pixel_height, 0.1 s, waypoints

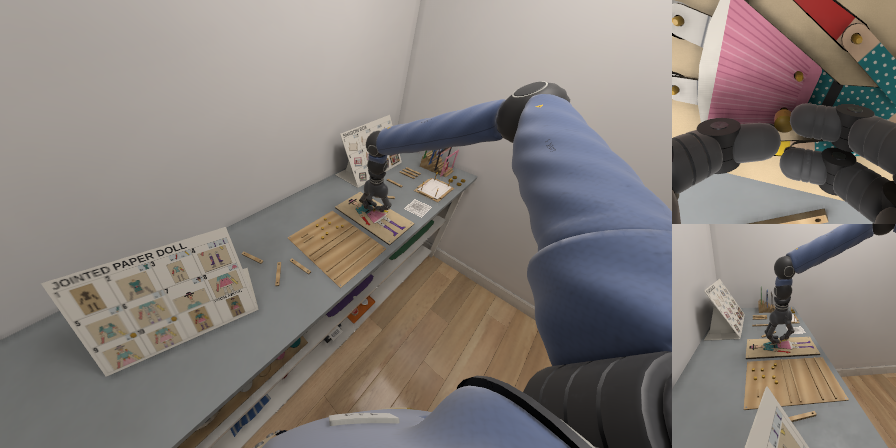R 189 706 841, 10 98 15, -85 1 53, 2, tips 0 -14 159, 15 13 161, -15 8 159. Base. Camera 732, 0 69 72, 100 0 0

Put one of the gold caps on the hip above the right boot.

R374208022500499501498t500503499i500497499m500500500 B500500500
